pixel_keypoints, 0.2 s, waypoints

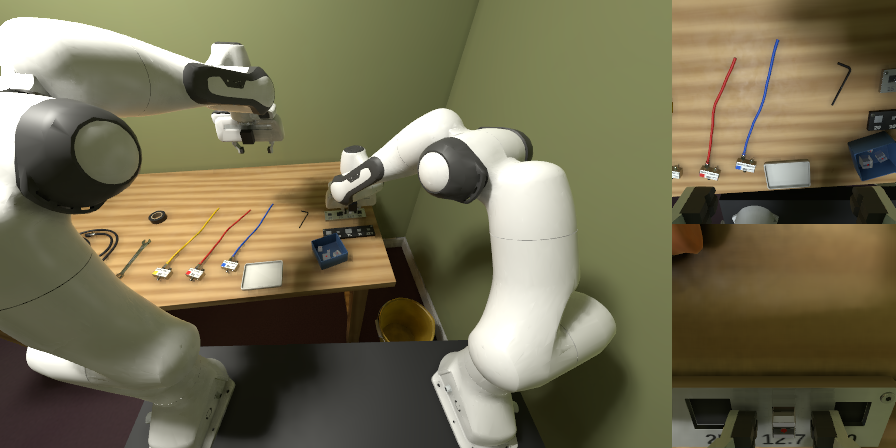R 59 -55 1012, 0 69 72, 99 -8 8, 32. L -263 -244 796, 0 69 72, 100 -2 2, 80. Camera 1515, 0 -69 -72

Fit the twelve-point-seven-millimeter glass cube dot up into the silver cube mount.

R514437483501474483525472487 L410331500
